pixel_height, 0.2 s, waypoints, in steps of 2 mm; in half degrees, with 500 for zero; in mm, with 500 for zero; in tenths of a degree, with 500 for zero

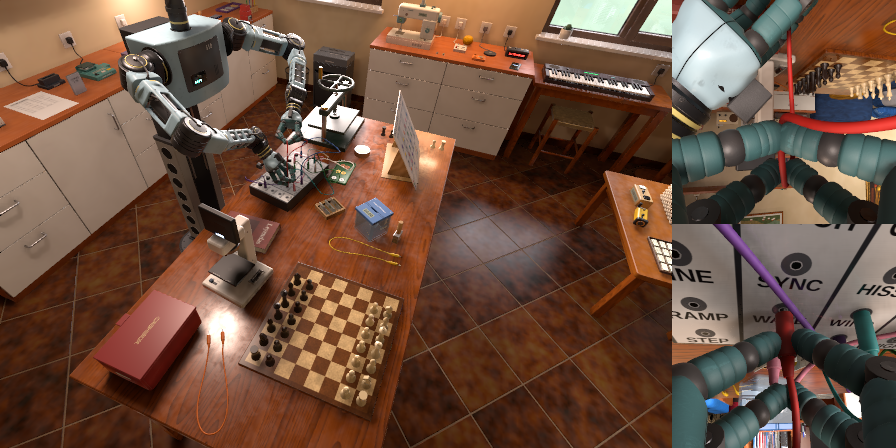R -146 884 1088, 62 76 -21, 36 -3 93, 3, tips 18 -8 129, 19 11 131, -19 6 130, -19 -4 129. L -149 739 1138, -10 50 -86, 99 0 -11, 0, tips 19 4 110, 19 -7 110, -19 -6 129, -19 7 129. Base. Camera 1734, 4 72 69, 100 -5 0

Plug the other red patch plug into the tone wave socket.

R288182421500500501497t501525485i500461471m500466472r500532473 L287143497501500500500t500492494i500512491m500504499r500496498 B499500500
